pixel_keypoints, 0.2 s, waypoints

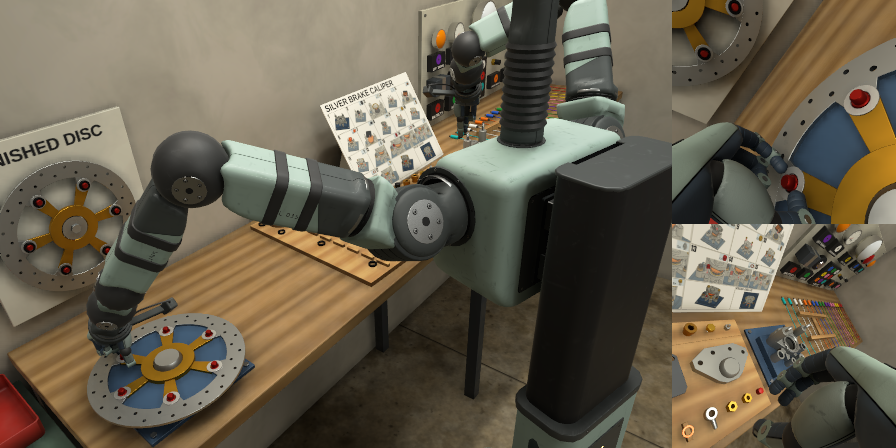R 315 -234 1273, 7 87 49, 31 -48 82, 23, tips 13 21 104, 20 58 105, 5 57 105, -9 34 55. L -382 243 915, 8 87 48, 72 28 -63, 12, tips 14 -21 91, 15 -55 92, 5 -37 55, -8 -35 49. Base. Camera 1511, -8 -87 -49

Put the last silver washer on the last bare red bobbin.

R626288500623363502624356497t499499500i500501500m500501500r500500500 L268622501293707498283694502t500500500i500498500m500500500r500500500 B500500500
